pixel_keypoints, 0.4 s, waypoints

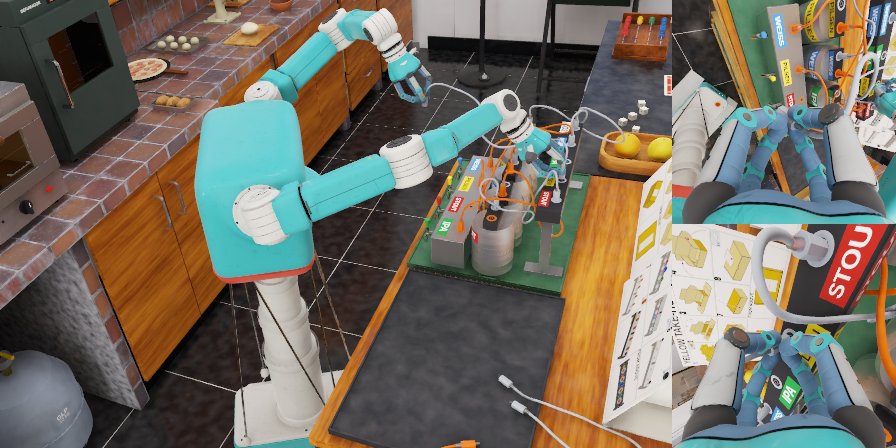R 525 -123 1601, 70 67 24, -34 2 94, 5, tips 0 -13 121, 3 0 115, 0 6 116, -15 0 121. L 222 -328 1766, 53 77 35, 84 -53 -10, 5, tips 0 14 122, 5 0 117, 0 -4 116, -14 0 122. Base. Camera 1138, -11 -80 -59

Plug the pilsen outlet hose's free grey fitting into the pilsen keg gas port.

R687374504721427506716427502t499524482i472500470m500470470r541502451 L561253500587308500580314500t500467472i469500467m500531467r542500455 B500500500
